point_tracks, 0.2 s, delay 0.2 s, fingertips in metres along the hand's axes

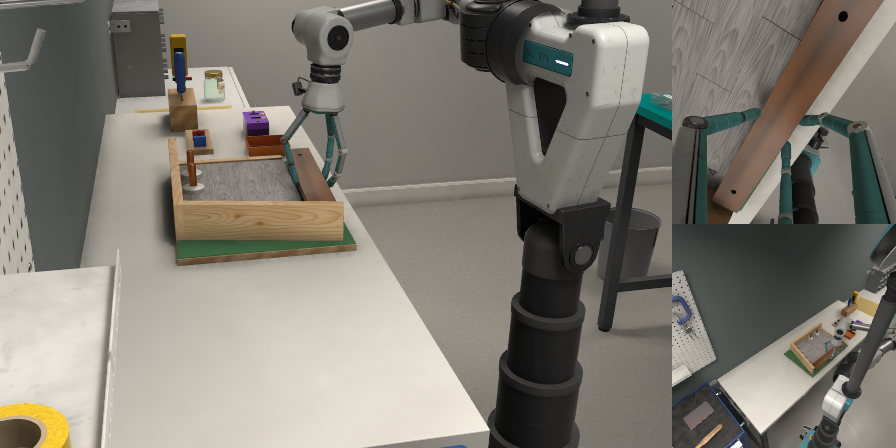R -37 -91 1628, -8 92 37, 97 -1 22, 54, tips 0 -44 199, 22 18 198, -23 17 198. Base. Camera 614, 1 -92 -40
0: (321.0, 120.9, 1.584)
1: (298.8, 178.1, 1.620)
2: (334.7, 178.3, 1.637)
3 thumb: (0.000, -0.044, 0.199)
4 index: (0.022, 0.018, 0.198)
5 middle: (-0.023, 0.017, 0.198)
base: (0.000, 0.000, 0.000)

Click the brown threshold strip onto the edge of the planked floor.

0: (321.2, 127.4, 1.590)
1: (302.8, 184.4, 1.628)
2: (331.3, 184.3, 1.642)
3 thumb: (0.000, -0.020, 0.195)
4 index: (0.018, 0.001, 0.195)
5 middle: (-0.020, 0.003, 0.195)
